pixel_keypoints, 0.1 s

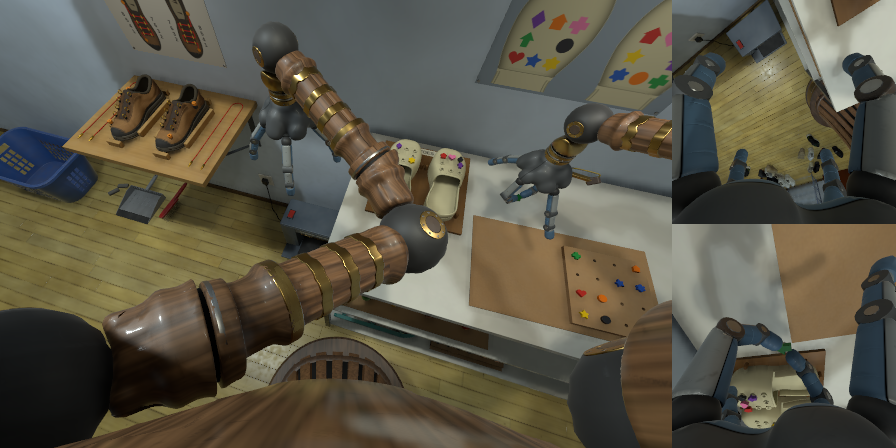R 537 -77 874, 1 48 88, -94 30 -16, 14, tips 0 -17 163, 135 0 167, 0 17 163, -137 0 165. L -108 -180 780, 1 48 87, 100 3 -2, 195, tips 0 110 179, 110 0 179, 0 -110 179, -110 0 179. Base. Camera 853, 0 -48 -87

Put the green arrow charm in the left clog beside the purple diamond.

R683408513666446511658449513t500501500i505500495m500498498r500500500 L452343500 B500500500
